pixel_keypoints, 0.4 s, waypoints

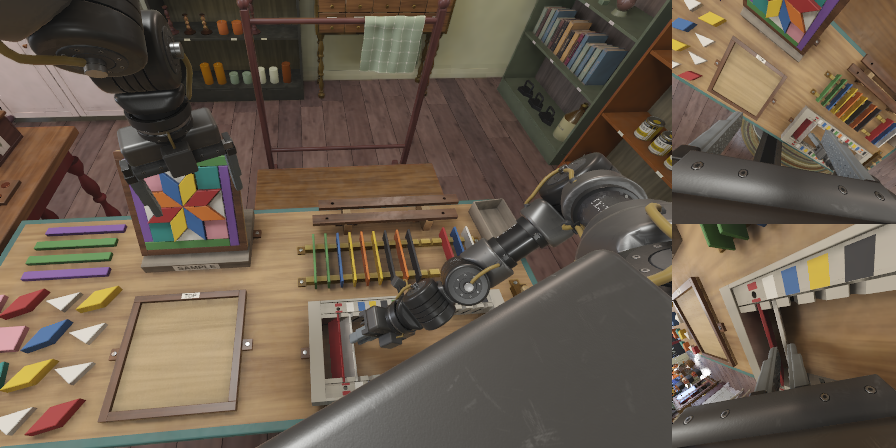R 50 258 741, -59 52 61, 80 30 52, 12. L -209 -46 495, -3 60 80, 89 -36 30, 110. Camera 804, 3 -60 -80

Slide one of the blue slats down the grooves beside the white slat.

R545576541509609547524612547 L332354500
